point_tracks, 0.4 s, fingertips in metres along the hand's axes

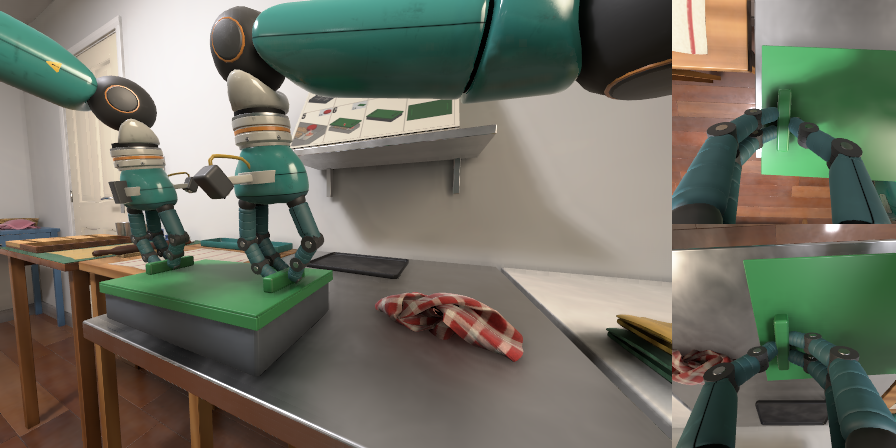R -65 57 284, 9 96 25, -92 -2 40, 8, tips 0 -14 145, 12 11 146, -12 11 146. L -280 59 375, 8 97 25, 91 3 -41, 8, tips 0 12 145, 12 -13 146, -12 -12 146. Base. Head 24 4. Camera 159, 0 -100 -7
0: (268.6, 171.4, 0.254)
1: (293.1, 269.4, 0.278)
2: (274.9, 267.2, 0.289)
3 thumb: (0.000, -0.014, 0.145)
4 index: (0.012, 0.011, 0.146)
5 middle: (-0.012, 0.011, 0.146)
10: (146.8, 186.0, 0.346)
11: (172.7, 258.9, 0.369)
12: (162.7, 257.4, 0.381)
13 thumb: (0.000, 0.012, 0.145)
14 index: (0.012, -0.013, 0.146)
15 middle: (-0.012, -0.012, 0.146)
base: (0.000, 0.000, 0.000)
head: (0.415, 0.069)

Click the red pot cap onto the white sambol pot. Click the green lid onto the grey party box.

0: (271.4, 173.2, 0.253)
1: (293.1, 270.9, 0.279)
2: (279.9, 269.3, 0.287)
3 thumb: (0.000, 0.010, 0.132)
4 index: (0.012, -0.008, 0.137)
5 middle: (-0.012, -0.008, 0.138)
10: (148.7, 187.7, 0.345)
11: (172.9, 260.4, 0.370)
12: (165.7, 259.3, 0.378)
13 thumb: (0.000, -0.009, 0.134)
14 index: (0.012, 0.007, 0.137)
15 middle: (-0.012, 0.007, 0.137)
